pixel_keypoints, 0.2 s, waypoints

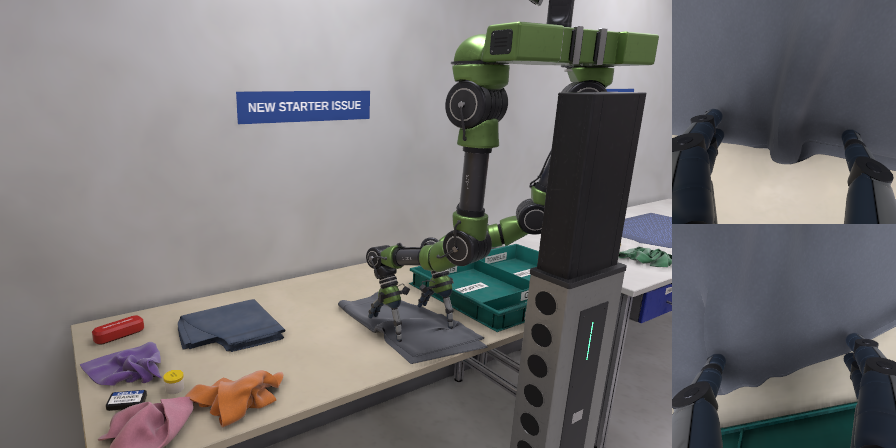R 354 316 1729, -7 92 39, -51 -37 78, 126, tips 0 -75 146, 12 74 146, -12 74 146. L 168 340 1645, -7 92 39, 51 37 -78, 126, tips 0 75 146, 12 -74 147, -12 -74 146. Base. Camera 815, 0 -96 -28

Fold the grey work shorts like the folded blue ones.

R605581499611641502585607501t500499499i500499500m500500500 L554596497562660502535623498t500501499i500501500m500500500 B500500500
